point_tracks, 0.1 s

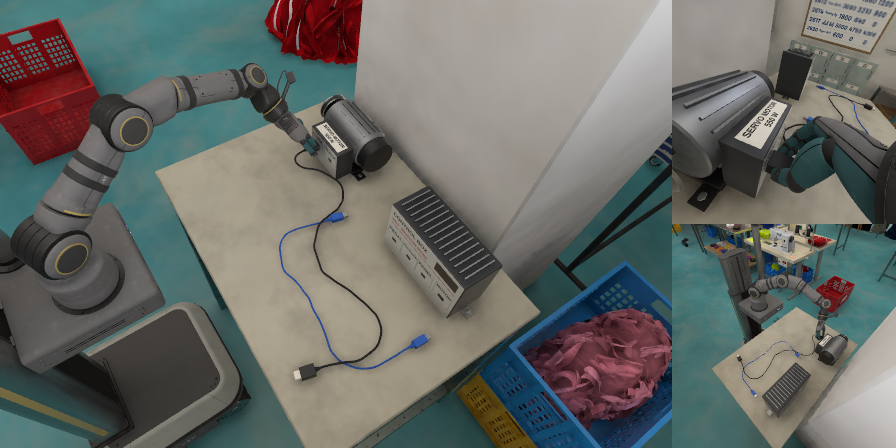R -59 -204 1158, 41 27 87, 48 75 -46, 18, tips 7 27 103, 14 56 105, 3 58 106. Base. Camera 925, 3 -54 -84
0: (288.0, 120.4, 1.053)
1: (308.3, 137.5, 1.167)
2: (315.1, 147.4, 1.149)
3: (0.007, 0.027, 0.103)
4: (0.014, 0.056, 0.105)
5: (0.003, 0.058, 0.106)
base: (0.000, 0.000, 0.000)

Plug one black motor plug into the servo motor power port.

0: (288.0, 121.3, 1.053)
1: (309.2, 139.9, 1.164)
2: (313.4, 146.0, 1.153)
3: (0.017, 0.057, 0.089)
4: (0.017, 0.033, 0.096)
5: (0.004, 0.044, 0.101)
